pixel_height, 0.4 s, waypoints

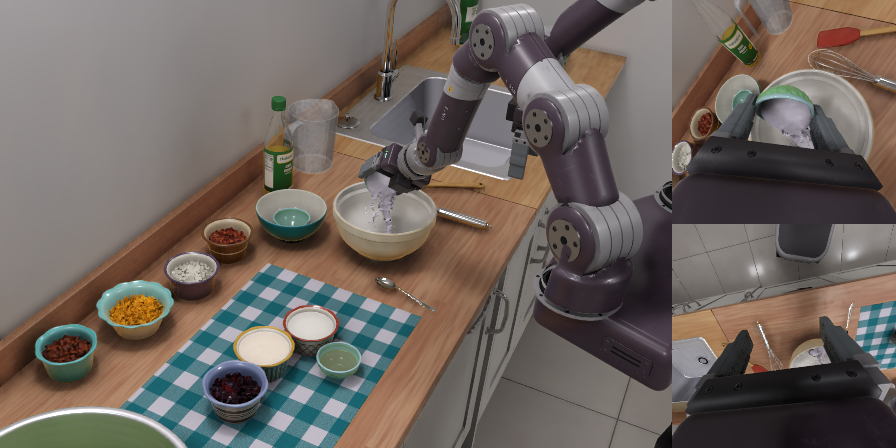R 391 734 1365, 0 100 0, -46 0 -89, 94. L 130 817 1415, -37 67 65, 89 45 4, 73. Camera 981, 2 55 84, 100 -5 0

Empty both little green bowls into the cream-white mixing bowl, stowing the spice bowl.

R524159247500500500500 L381178164535493509492
